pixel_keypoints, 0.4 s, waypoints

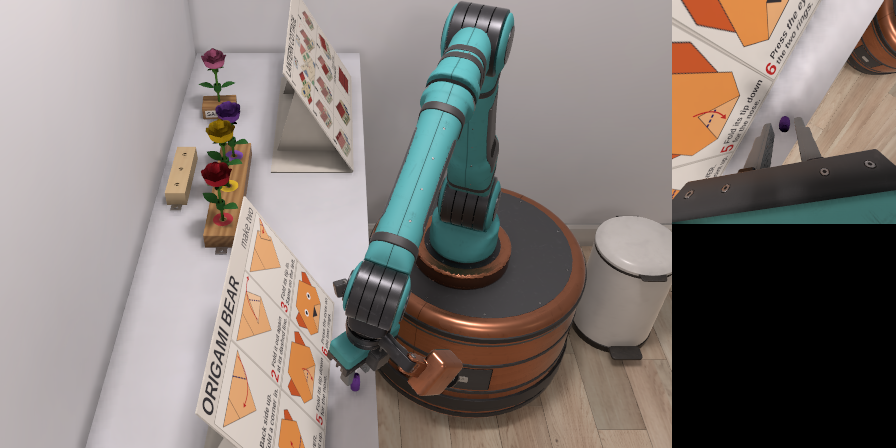R 33 246 1215, -11 64 76, 75 -44 49, 29. Base. Camera 1048, 0 -74 -67

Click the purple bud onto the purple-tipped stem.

R529665505509732505528710503 B500500500
